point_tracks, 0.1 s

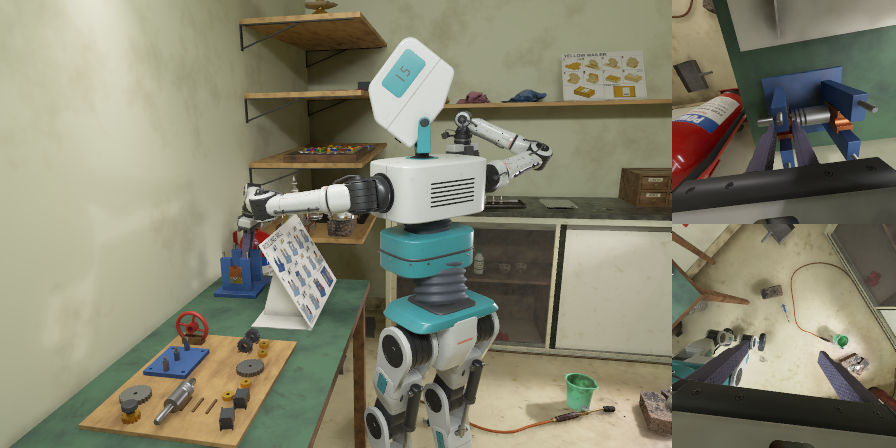R 492 -149 1873, 2 97 24, 86 -14 49, 128. L -340 128 1807, -15 95 27, -18 24 -95, 27. Base. Camera 659, -2 -97 -24
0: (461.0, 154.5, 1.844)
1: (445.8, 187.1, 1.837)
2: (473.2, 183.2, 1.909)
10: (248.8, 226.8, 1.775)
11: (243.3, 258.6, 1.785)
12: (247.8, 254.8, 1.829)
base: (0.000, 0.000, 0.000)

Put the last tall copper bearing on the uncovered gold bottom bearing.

0: (461.1, 154.5, 1.844)
1: (445.8, 187.1, 1.836)
2: (473.3, 183.2, 1.909)
10: (248.8, 226.8, 1.775)
11: (242.9, 259.0, 1.780)
12: (248.3, 254.4, 1.834)
